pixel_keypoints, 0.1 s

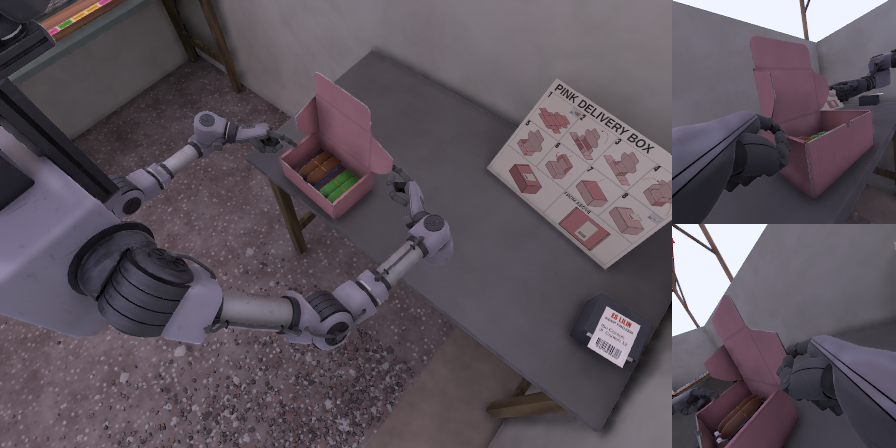R 124 -94 1035, -76 -24 60, 44 -87 21, 0, tips 32 78 94, 26 110 121, 5 40 64, -11 37 59, -27 36 55. L -178 -211 1198, 61 64 47, -79 55 28, 0, tips 33 -78 95, 27 -111 121, 5 -40 64, -11 -37 59, -27 -36 55. Base. Camera 1810, -6 -47 -88

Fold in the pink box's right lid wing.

R575472487537464497540455496t500500500i500500500m500500500r500500500l500500500 L415356504439404504444398505t501500500i498517505m500500500r500500500l500500500 B500500500
